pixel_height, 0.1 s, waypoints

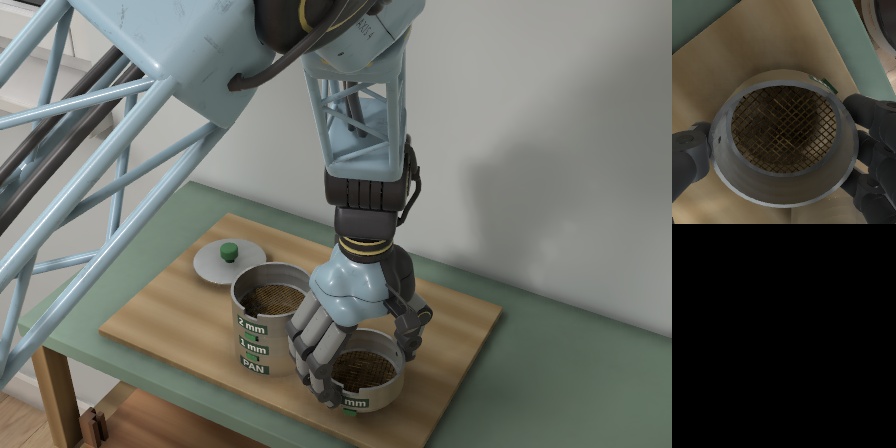R 42 766 769, 0 100 0, -90 0 -43, 98, tips 0 -62 176, 30 52 178, 0 60 178, -30 53 178. Camera 826, 1 59 81, 100 -2 0

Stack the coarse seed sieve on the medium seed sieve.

R361324119500500500486t500522499i500490499m500484499r500489499
